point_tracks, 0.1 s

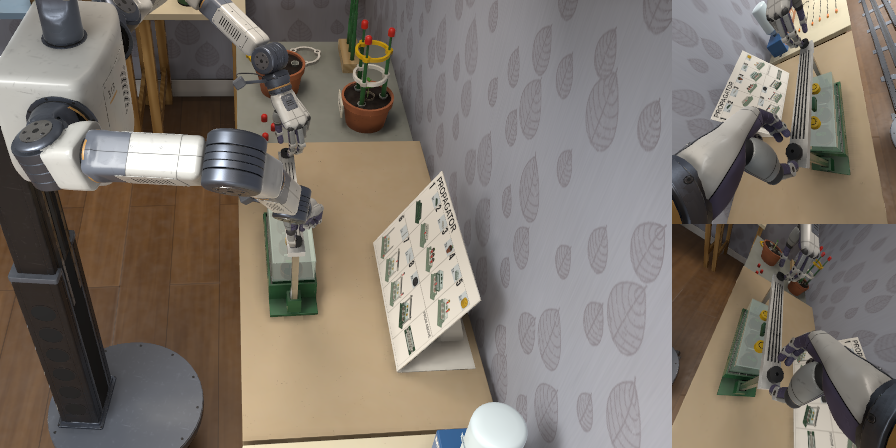R -91 23 1720, -6 71 71, 22 -68 70, 39, tips 15 20 125, 24 74 126, 7 74 126, -10 40 66, -21 39 60. L -126 -202 1938, -7 70 71, -60 -60 53, 39, tips 15 -20 124, 24 -74 125, 6 -74 125, -10 -40 66, -22 -39 59. Camera 2295, 7 -70 -71
0: (296.2, 194.3, 1.635)
1: (291.3, 242.2, 1.699)
2: (298.1, 224.2, 1.741)
3: (0.015, 0.020, 0.125)
4: (0.024, 0.074, 0.126)
5: (0.007, 0.074, 0.126)
6: (-0.010, 0.040, 0.066)
7: (-0.021, 0.039, 0.060)
10: (287.1, 105.8, 1.854)
11: (279.2, 137.7, 1.954)
12: (292.4, 150.3, 1.923)
13: (0.015, -0.020, 0.124)
14: (0.024, -0.074, 0.125)
15: (0.006, -0.074, 0.125)
16: (-0.010, -0.040, 0.066)
17: (-0.022, -0.039, 0.059)

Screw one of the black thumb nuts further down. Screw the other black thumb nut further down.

0: (296.4, 194.0, 1.636)
1: (292.3, 242.1, 1.700)
2: (297.6, 223.8, 1.742)
10: (287.2, 105.8, 1.855)
11: (278.9, 137.9, 1.955)
12: (293.1, 150.2, 1.925)
13: (0.015, -0.019, 0.124)
14: (0.024, -0.075, 0.126)
17: (-0.021, -0.039, 0.059)
